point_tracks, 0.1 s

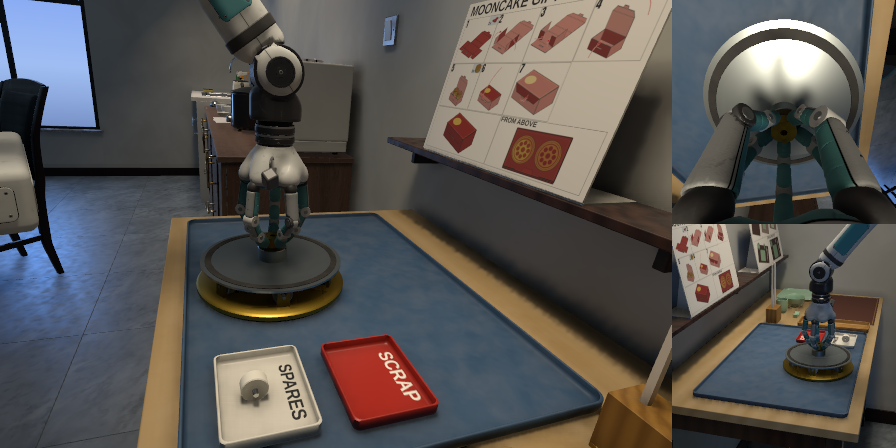R -104 18 660, -8 94 34, -65 -30 69, 26, tips 0 -21 146, 19 -6 147, 13 17 146, -12 17 146, -20 -6 147. Camera 342, 7 -94 -34
0: (273.3, 161.8, 0.619)
1: (279.4, 238.7, 0.644)
2: (264.1, 229.8, 0.675)
3: (0.000, -0.021, 0.146)
4: (0.019, -0.006, 0.147)
5: (0.013, 0.017, 0.146)
6: (-0.012, 0.017, 0.146)
7: (-0.020, -0.006, 0.147)

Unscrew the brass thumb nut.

0: (273.2, 161.3, 0.619)
1: (280.1, 235.7, 0.654)
2: (263.4, 231.9, 0.664)
3: (0.000, -0.009, 0.140)
4: (0.001, -0.001, 0.137)
5: (0.003, 0.003, 0.137)
6: (-0.002, 0.004, 0.137)
7: (-0.002, -0.001, 0.137)
